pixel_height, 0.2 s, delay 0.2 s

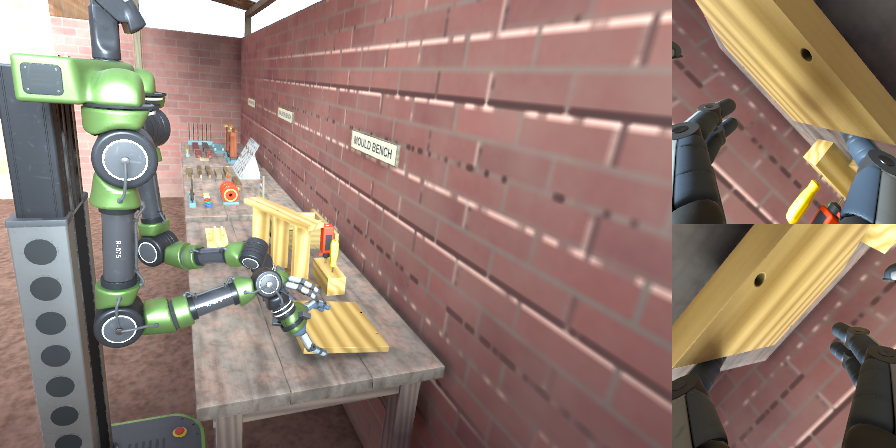R 18 665 1058, 68 52 52, -8 -65 76, 113, tips 0 -70 143, 12 60 147, -12 60 147. L -44 666 1231, 85 52 3, -42 65 64, 112, tips 0 69 143, 12 -60 146, -12 -60 147. Base. Camera 745, 3 31 95, 100 -8 0

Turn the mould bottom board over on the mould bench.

R320332054508500502484t500541503i500500500m500500500 L306305056492501497484t500460503i500500500m500500500 B500500500
